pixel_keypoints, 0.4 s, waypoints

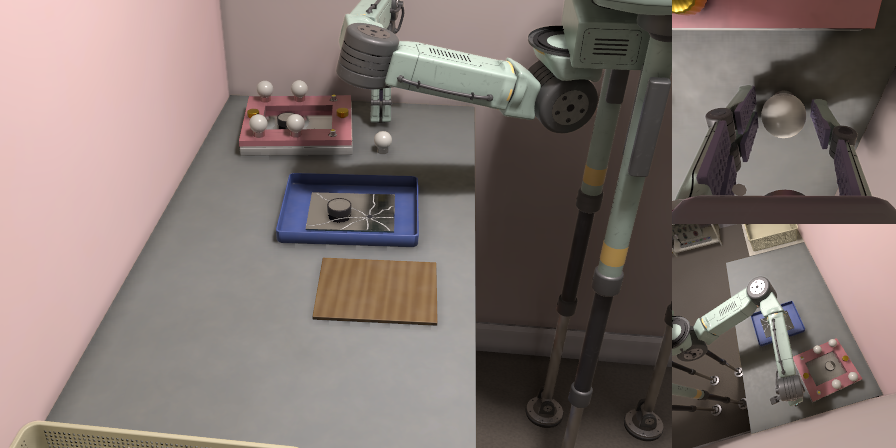R 102 -266 1838, 2 82 57, 1 -57 82, 51. Base. Camera 860, -2 -82 -57

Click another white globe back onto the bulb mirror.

R544254500543334506542320496 B500500500
